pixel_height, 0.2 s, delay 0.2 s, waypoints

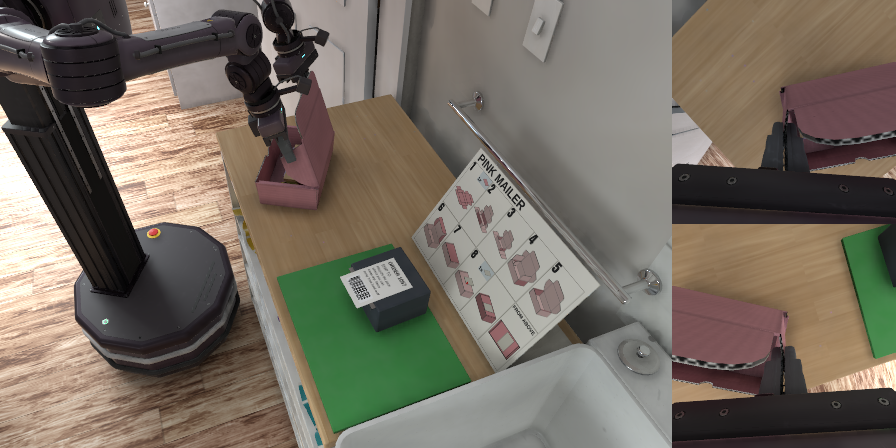R -97 726 857, 31 95 -4, 13 -8 -99, 2. L -61 725 1070, 30 95 -7, -45 8 -89, 2. Base. Camera 885, 0 74 67, 100 0 0

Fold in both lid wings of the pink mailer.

R281155144510535476498 L300103144483465479498 B500500500
